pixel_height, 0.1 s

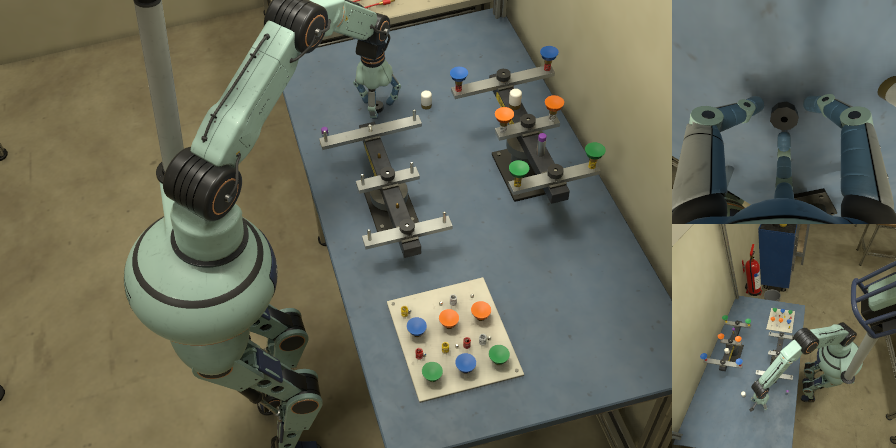R -42 1574 1651, 0 100 0, 75 0 -66, 52, tips 0 -34 146, 29 17 147, -30 17 147. Base. Camera 1597, -7 78 62, 100 9 0

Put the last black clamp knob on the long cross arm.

R376103023500500500498t500502501i497499500m503498500 B500500500
